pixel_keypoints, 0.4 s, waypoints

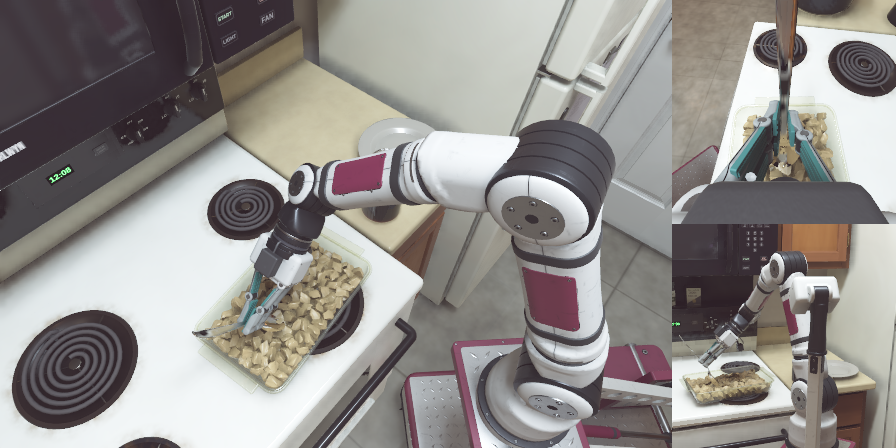R -142 158 765, -45 86 25, -80 -51 32, 9. Camera 1780, 0 -58 -81

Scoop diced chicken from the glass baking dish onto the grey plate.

R444559510427645539418635535
